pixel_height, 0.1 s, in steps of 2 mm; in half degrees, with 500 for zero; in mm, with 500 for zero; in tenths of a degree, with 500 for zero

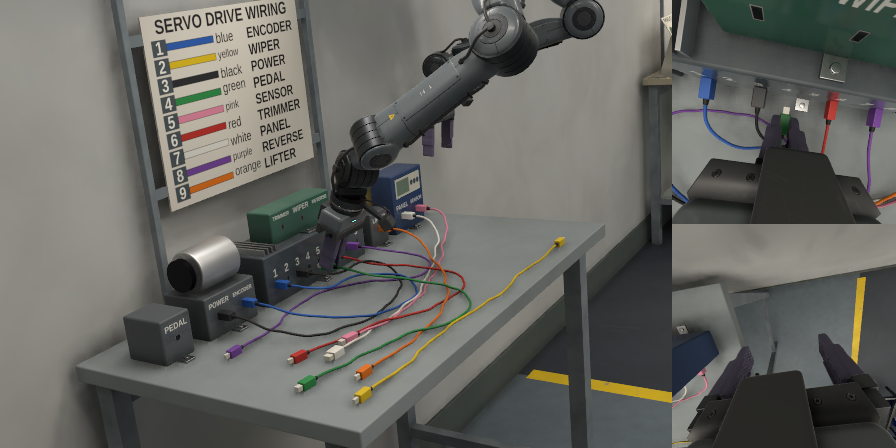R 213 454 2281, -8 100 4, 54 1 84, 94. L -73 536 1681, -35 91 24, 57 0 82, 13. Base. Camera 1411, -3 27 96, 99 11 0

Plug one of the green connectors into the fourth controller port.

R437146479 L328260437500500500487
